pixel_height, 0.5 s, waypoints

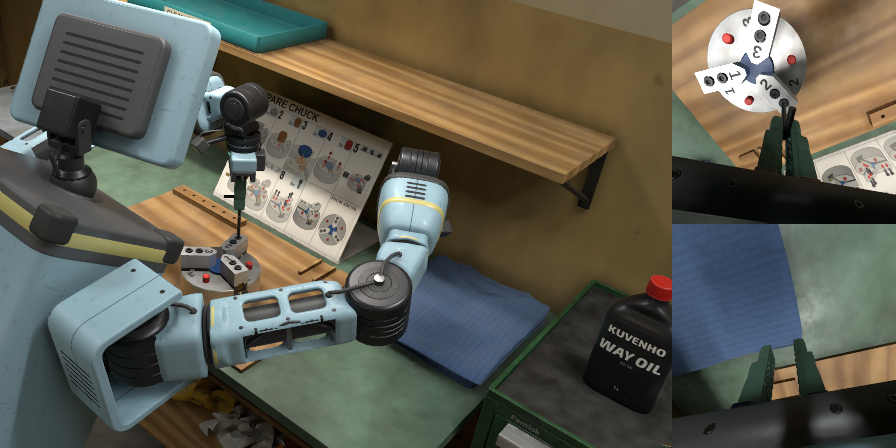R 203 732 1118, 0 100 -1, -65 0 -76, 22. L -116 700 1257, 0 100 -1, -19 1 98, 6. Base. Camera 893, 6 50 86, 99 -11 0

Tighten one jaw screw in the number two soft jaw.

R398267162 L239202193501364500494 B500500500
